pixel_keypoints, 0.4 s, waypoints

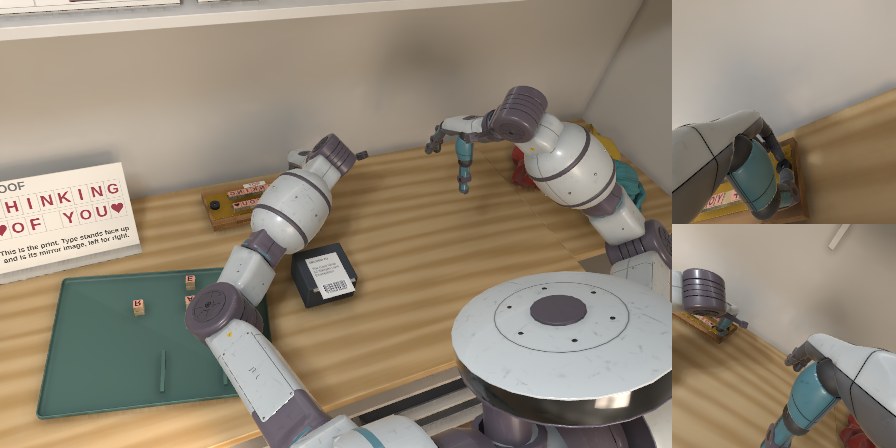R 260 -134 1240, -12 68 72, -39 -70 60, 119, tips 21 -14 152, 30 130 154, 6 130 155. L -92 -98 1449, -15 64 76, 59 67 -45, 8, tips 30 -37 133, 26 -75 136, 9 -55 79. Base. Camera 1018, 12 -68 -72

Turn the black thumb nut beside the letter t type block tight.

R625350500i500500500m500500500 L470398500467449502463442500t497481491i504519489m500499499 B500500500
